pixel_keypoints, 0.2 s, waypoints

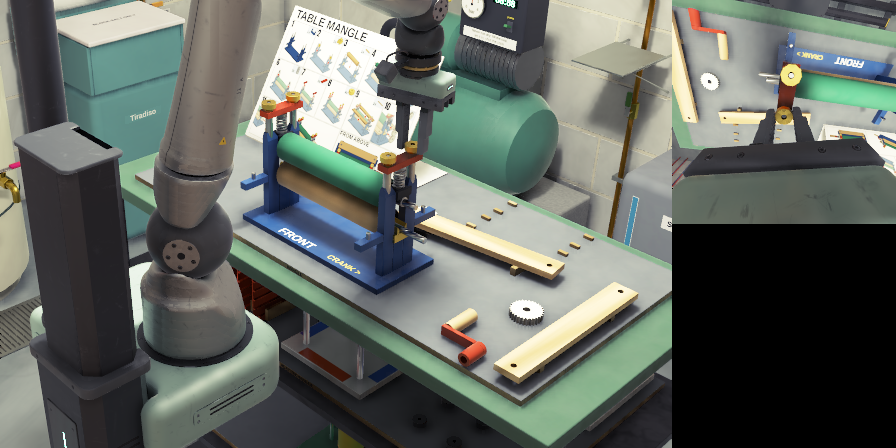R 120 -127 1566, -2 87 50, -85 -28 45, 25. Base. Camera 904, 2 -87 -50

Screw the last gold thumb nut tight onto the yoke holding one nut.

R579271501592385499558372503 B500500500
